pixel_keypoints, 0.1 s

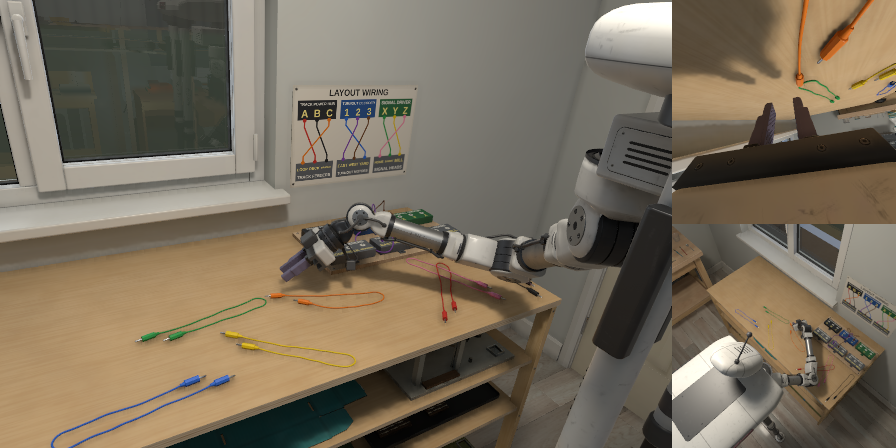R -119 116 1086, -79 60 10, 21 42 -88, 26. Base. Camera 616, 7 -91 -41

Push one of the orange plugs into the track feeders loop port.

R484544485443581485445597485 B500500500
